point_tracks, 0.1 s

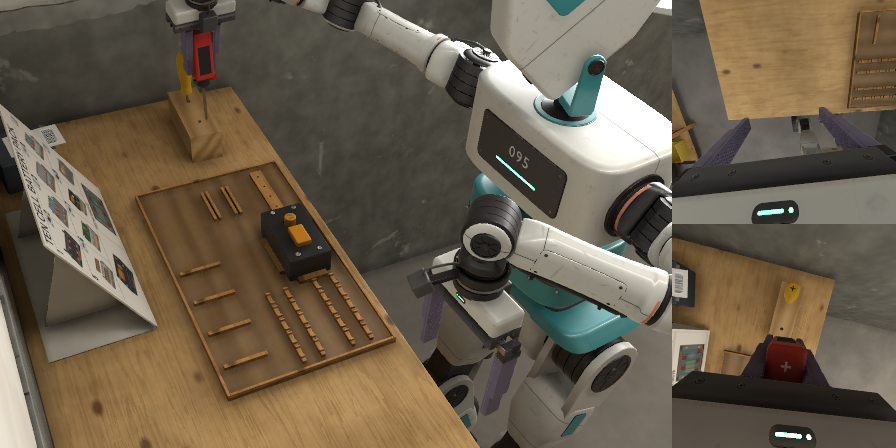R -285 -334 1733, -14 60 79, 86 -31 40, 42. L 167 196 1126, -5 74 67, -50 -60 62, 128. Base. Camera 1154, 5 -74 -67
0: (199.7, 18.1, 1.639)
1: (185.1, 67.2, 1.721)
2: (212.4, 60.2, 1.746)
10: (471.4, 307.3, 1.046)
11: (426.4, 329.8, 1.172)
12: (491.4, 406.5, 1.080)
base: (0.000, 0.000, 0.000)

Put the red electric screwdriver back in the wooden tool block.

0: (193.7, 15.8, 1.652)
1: (180.7, 62.1, 1.740)
2: (204.4, 57.8, 1.758)
10: (471.7, 307.8, 1.046)
11: (426.7, 330.1, 1.172)
12: (491.7, 407.0, 1.080)
